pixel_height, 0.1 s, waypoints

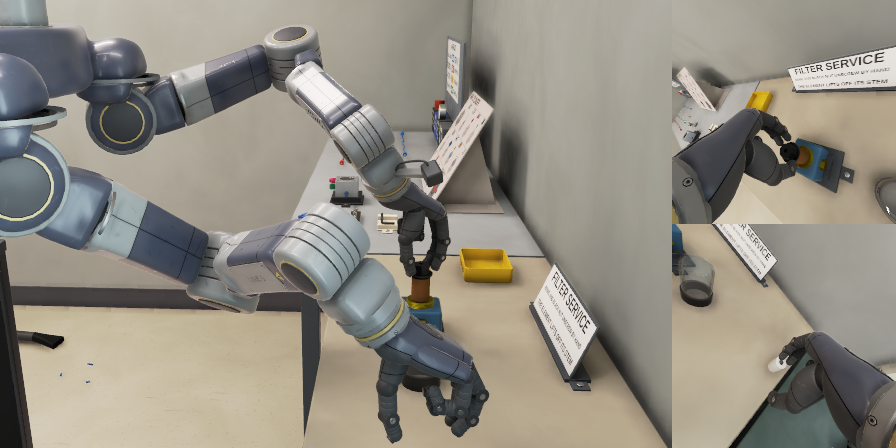R 91 412 650, 0 100 0, 96 0 28, 52, tips 15 13 124, 24 80 125, 6 80 125, -10 40 66, -21 39 60. L 128 367 1019, 0 100 1, -74 0 -67, 31, tips 15 -24 124, 24 -69 126, 6 -70 125, -10 -41 65, -22 -39 59. Base. Camera 491, 0 28 96, 100 1 0

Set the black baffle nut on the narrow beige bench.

R425423079500500500501t500500500i500500500m500500500r501500500l501500500 L419263124499579500499t500500500i500500500m500500500r500500501l500500500 B500500500
